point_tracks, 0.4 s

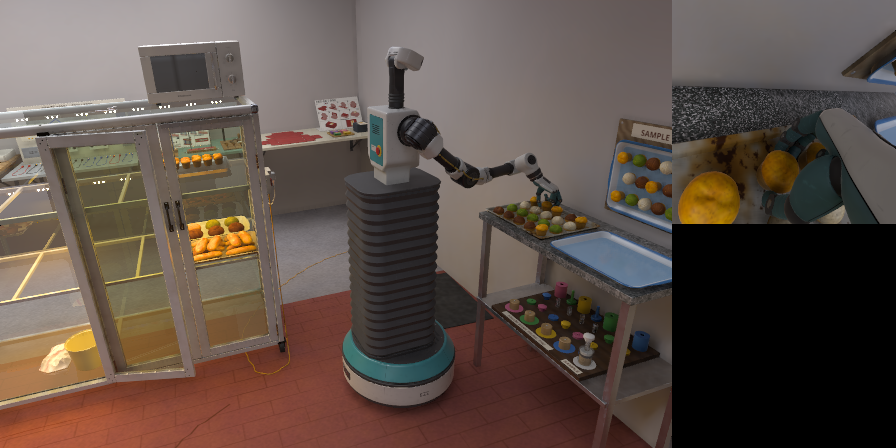R 953 -86 2123, 5 92 38, 89 13 -44, 42, tips 15 18 124, 24 75 125, 6 75 125, -10 40 66, -21 39 60. Base. Camera 807, -5 -92 -38
0: (549.2, 178.5, 2.077)
1: (538.6, 203.3, 2.136)
2: (553.5, 204.8, 2.109)
3: (0.015, 0.018, 0.124)
4: (0.024, 0.075, 0.125)
5: (0.006, 0.075, 0.125)
6: (-0.010, 0.040, 0.066)
7: (-0.021, 0.039, 0.060)
base: (0.000, 0.000, 0.000)

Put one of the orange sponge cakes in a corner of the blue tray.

0: (549.4, 177.6, 2.076)
1: (540.9, 202.6, 2.131)
2: (551.6, 203.7, 2.111)
3: (0.015, 0.024, 0.124)
4: (0.024, 0.071, 0.125)
5: (0.007, 0.073, 0.125)
6: (-0.010, 0.040, 0.064)
7: (-0.021, 0.039, 0.058)
